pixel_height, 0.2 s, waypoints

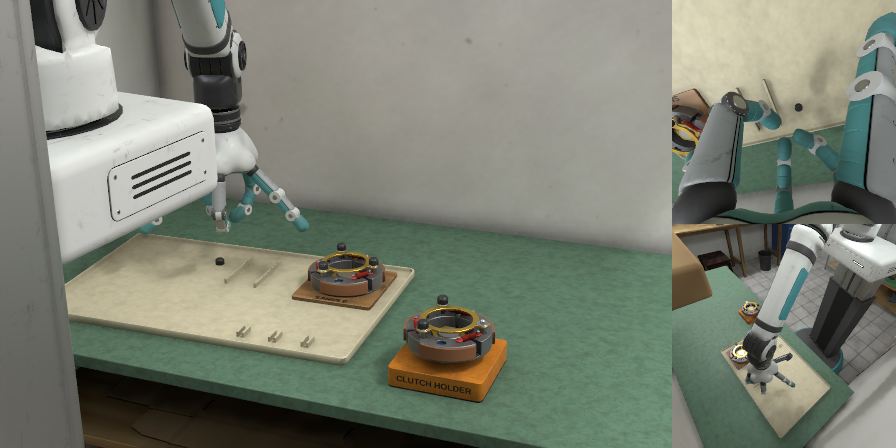R -173 594 1516, 0 100 -1, 4 1 100, 21, tips 0 -19 133, 111 -36 131, 11 15 133, -11 15 132, -112 -37 129. Base. Camera 667, -1 37 93, 100 2 0

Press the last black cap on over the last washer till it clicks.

R219225066501499500501t500501500i503499496m500500500r500500500l500500500 B500500500
